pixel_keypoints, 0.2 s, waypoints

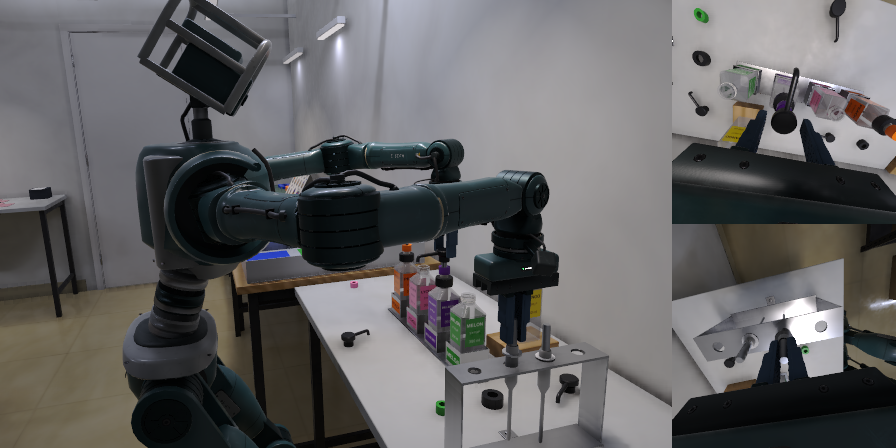R 261 161 728, 4 98 21, -96 9 -26, 11. L 240 55 1090, 4 98 21, -26 -20 95, 48. Base. Camera 524, -4 -98 -21

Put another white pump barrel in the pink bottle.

R679492485682610483670613487 L605424501596500499615509502
